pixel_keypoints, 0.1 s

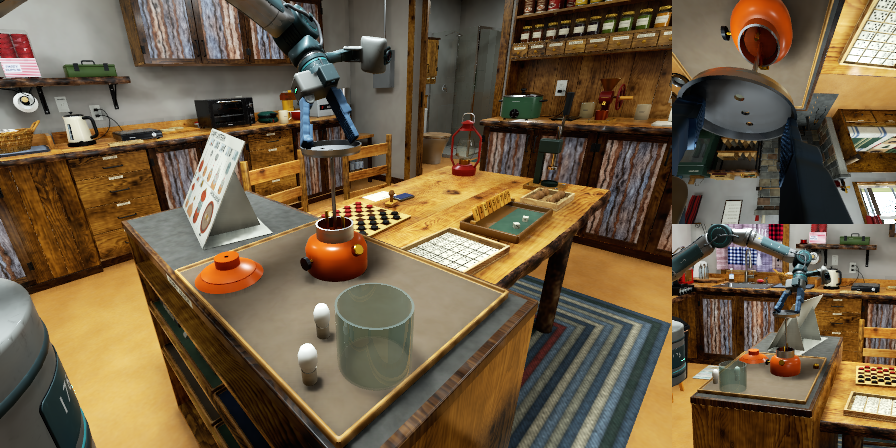R 28 -178 696, 45 89 -9, 84 -39 38, 83. Camera 388, -5 -93 -37

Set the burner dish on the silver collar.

R486300505490387503534363505
